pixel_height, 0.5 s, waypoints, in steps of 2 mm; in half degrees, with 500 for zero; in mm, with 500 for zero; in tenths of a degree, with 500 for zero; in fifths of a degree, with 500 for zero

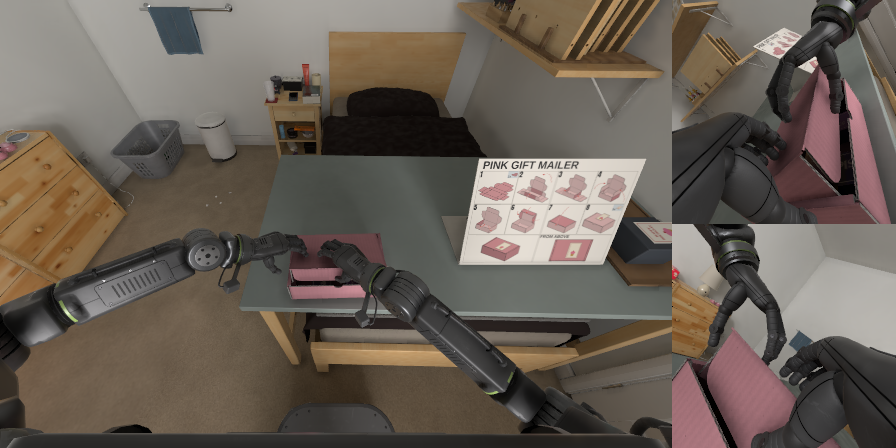R -14 525 311, -46 81 37, -53 -58 61, 59, tips 12 3 104, 18 75 105, 3 75 105, -11 75 103, -23 76 91. L -110 528 322, 32 94 10, -82 33 -47, 63, tips 12 -2 105, 17 -80 105, 3 -76 105, -11 -77 103, -23 -77 91. Base. Head 0 50. Camera 1441, 0 77 64, 100 0 0

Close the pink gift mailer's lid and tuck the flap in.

R329266454500500500498t498502500i500500500m500500500r500500500l500501500 L290263453499500502499t500500500i500502501m500500500r500500500l500498499
